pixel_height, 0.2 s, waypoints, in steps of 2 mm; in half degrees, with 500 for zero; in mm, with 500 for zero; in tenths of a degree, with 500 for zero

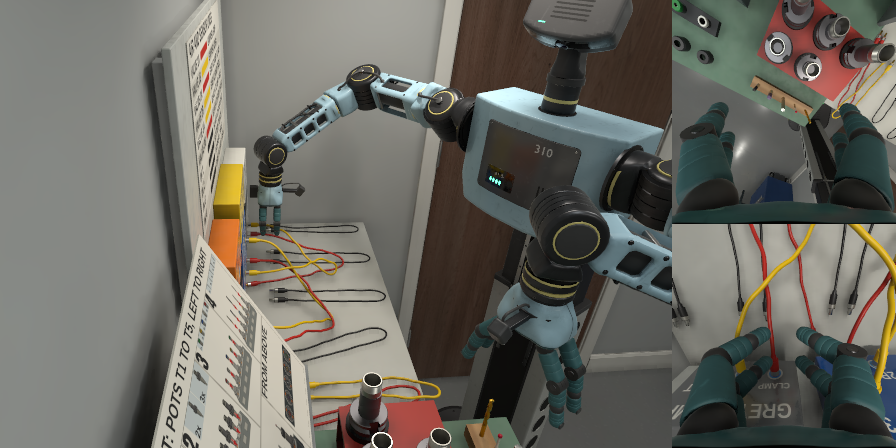R -145 697 1193, -2 100 1, 10 1 -100, 26, tips 19 -21 131, 19 21 131, -19 21 131, -19 -21 131. L 258 471 460, 0 100 0, -60 0 80, 112, tips 19 66 131, 19 -66 131, -19 -66 131, -19 66 131. Base. Camera 1646, 3 49 87, 100 -5 0

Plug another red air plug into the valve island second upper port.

R275236468500477498494t500504499i500493498m500492498r500508498 L517374588 B500500500
